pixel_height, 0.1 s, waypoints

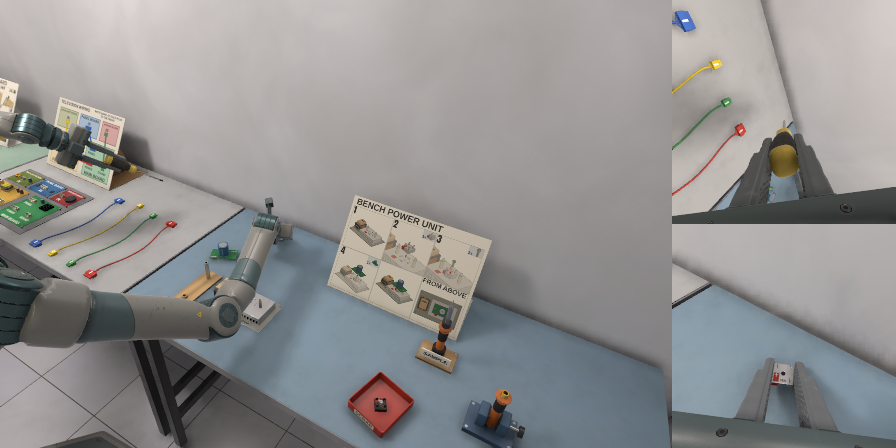R -155 917 1218, 5 68 73, 100 0 -8, 27. L -683 679 1255, 65 62 44, 41 -77 49, 29. Base. Camera 938, 3 58 82, 100 -5 0

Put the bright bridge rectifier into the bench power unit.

R278232028500501500473 L118163260500500500490 B500501500
